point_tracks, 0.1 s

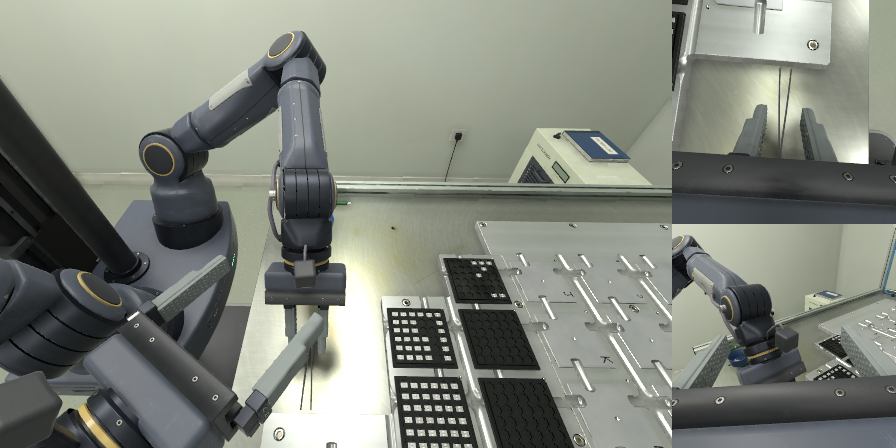R -71 69 284, 56 -54 63, 83 37 -41, 110. L -43 179 455, -1 98 20, -100 -2 1, 32. Camera 517, 1 -69 -72
0: (134.5, 417.8, 0.209)
1: (212.7, 266.4, 0.311)
2: (314.6, 332.7, 0.257)
10: (305.7, 266.5, 0.431)
11: (288.8, 342.2, 0.455)
12: (323.7, 342.9, 0.455)

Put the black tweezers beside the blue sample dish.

0: (134.5, 418.0, 0.209)
1: (212.8, 266.5, 0.311)
2: (314.7, 332.7, 0.257)
10: (305.4, 273.6, 0.435)
11: (288.7, 348.2, 0.460)
12: (323.3, 348.9, 0.459)
